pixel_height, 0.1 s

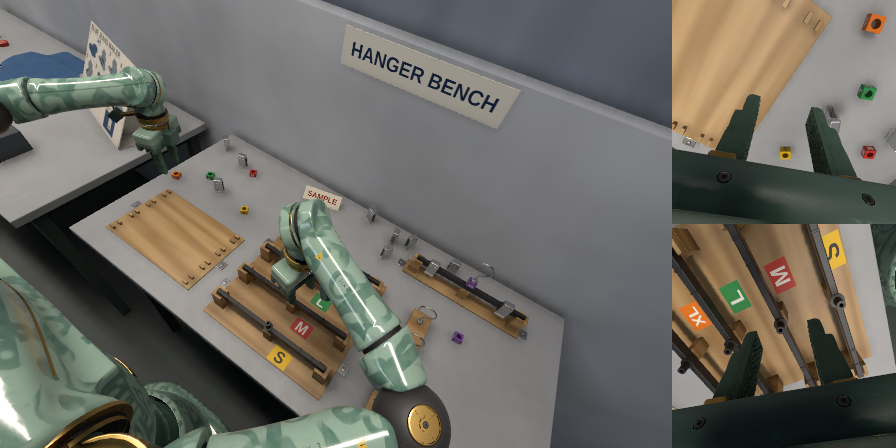R 4 575 298, -1 100 -1, -70 -1 -72, 42. L -375 584 651, -1 100 -1, 23 1 97, 42. Base. Camera 751, 11 76 64, 99 -14 0

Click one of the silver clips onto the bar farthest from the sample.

R327279195500515499500 L190162146502487499500
